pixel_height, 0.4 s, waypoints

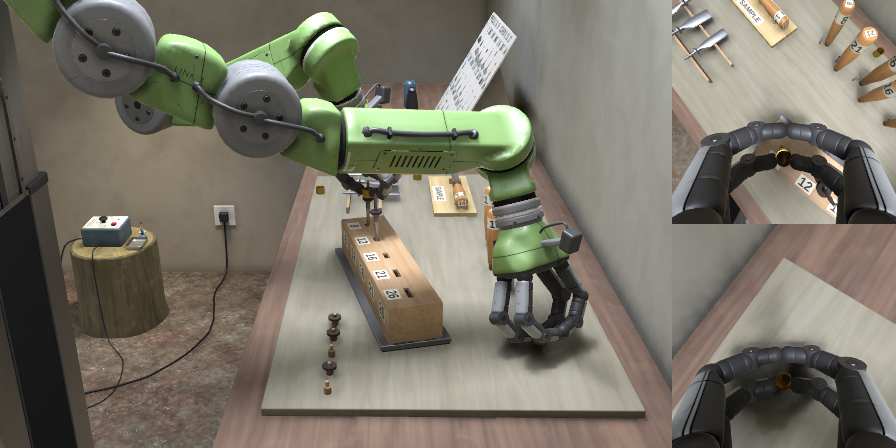R 249 509 845, 22 91 -35, -85 0 -53, 0, tips 18 -8 130, 18 4 131, -18 14 130, -18 -15 131. L 49 409 1147, 28 91 30, 72 0 -69, 0, tips 18 9 130, 18 -4 130, -18 -14 130, -18 14 130. Base. Camera 535, -1 38 93, 100 3 0

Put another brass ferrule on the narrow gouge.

R549333037500501501500t500502499i500496498m500497499r500504499 L374187127500500500500t500499499i500502498m500503499r500497498 B499500500
